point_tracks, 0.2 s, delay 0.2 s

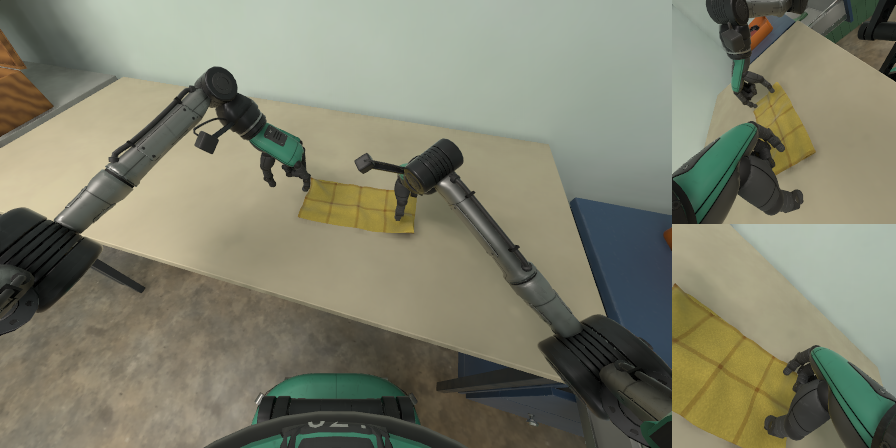R 148 -50 581, 0 61 80, 20 -78 59, 42, tips 15 8 124, 15 86 125, 7 43 74, -10 40 66, -22 39 59. L -107 -89 558, -5 54 84, -99 -15 4, 39, tips 15 -10 124, 15 -85 125, 6 -44 74, -10 -40 67, -21 -39 60. Base. Head 0 45. Camera 1254, 0 -58 -81
0: (410.5, 160.3, 0.485)
1: (397.4, 211.6, 0.562)
2: (398.8, 192.3, 0.599)
3: (0.015, 0.008, 0.124)
4: (0.015, 0.086, 0.125)
5: (0.007, 0.043, 0.074)
6: (-0.010, 0.040, 0.066)
7: (-0.022, 0.039, 0.059)
10: (280.4, 139.7, 0.458)
11: (274.7, 181.8, 0.560)
12: (300.6, 185.6, 0.557)
13: (0.015, -0.010, 0.124)
14: (0.015, -0.085, 0.125)
15: (0.006, -0.044, 0.074)
16: (-0.010, -0.040, 0.067)
17: (-0.021, -0.039, 0.060)
base: (0.000, 0.000, 0.000)
head: (0.001, 0.786)

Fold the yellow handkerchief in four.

0: (408.3, 152.3, 0.501)
1: (395.9, 203.4, 0.578)
2: (397.4, 185.0, 0.614)
7: (-0.021, 0.039, 0.059)
10: (280.3, 139.7, 0.458)
11: (274.7, 181.8, 0.560)
12: (300.5, 185.6, 0.557)
14: (0.015, -0.084, 0.125)
16: (-0.011, -0.040, 0.066)
17: (-0.022, -0.038, 0.060)
base: (-0.023, -0.003, 0.006)
